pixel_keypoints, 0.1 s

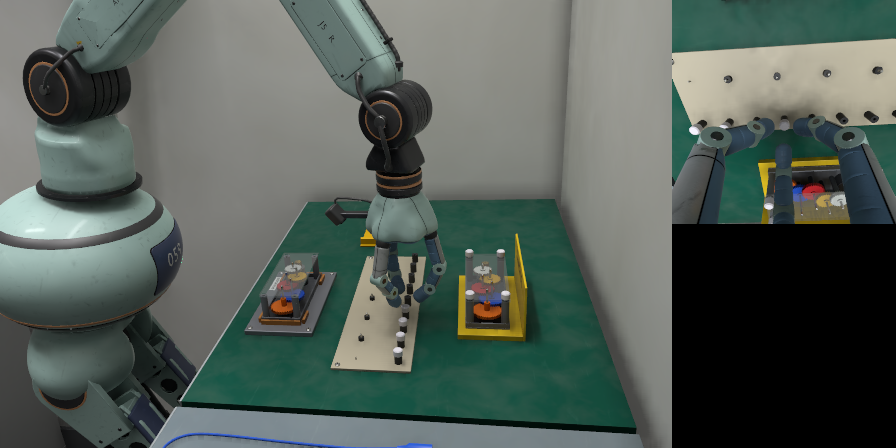R 95 94 874, 8 92 38, 69 -33 64, 24, tips 0 -20 147, 17 10 146, -17 10 146. Base. Camera 475, -8 -92 -38

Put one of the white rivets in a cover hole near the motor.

R564486503557615501578593504t500500500i500500500m500500500 B500500500
